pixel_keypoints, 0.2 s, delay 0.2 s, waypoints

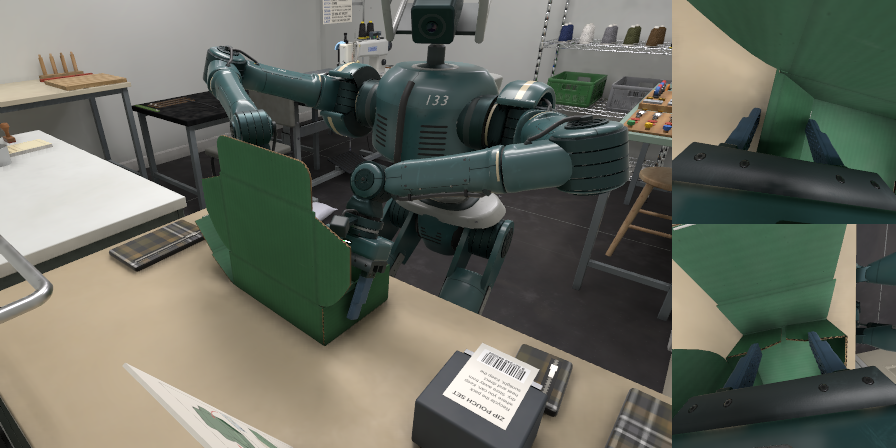R -145 16 869, 2 89 46, 67 -36 65, 66. L 2 131 728, -29 95 11, -75 -29 60, 63. Base. Camera 501, -1 -88 -47

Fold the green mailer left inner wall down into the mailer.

R422433507410529505445504509 L524518494494612478513628511 B499500500
